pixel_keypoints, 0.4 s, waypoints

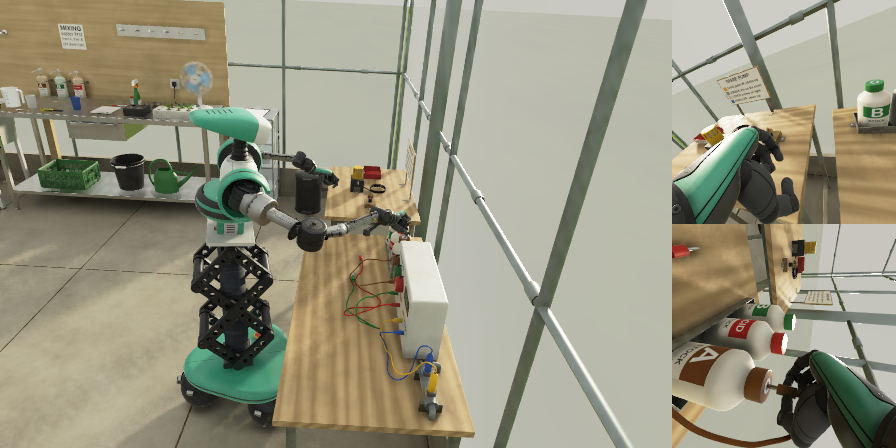R 308 39 1963, 75 59 30, 3 -48 88, 0, tips 14 38 103, 19 60 107, 6 46 61, -10 44 56, -22 42 50. L -26 -169 2320, 29 92 26, -85 37 -37, 14, tips 18 -26 106, 17 -67 108, 7 -43 74, -10 -40 66, -22 -39 59. Base. Camera 1111, 5 -89 -45

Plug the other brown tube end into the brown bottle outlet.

R552485499573514497572508502t509527480i507470476m500499502r500500500l500500499 L487414500491450500497446500t500500500i500500500m500500500r500500500l500500500 B500500500
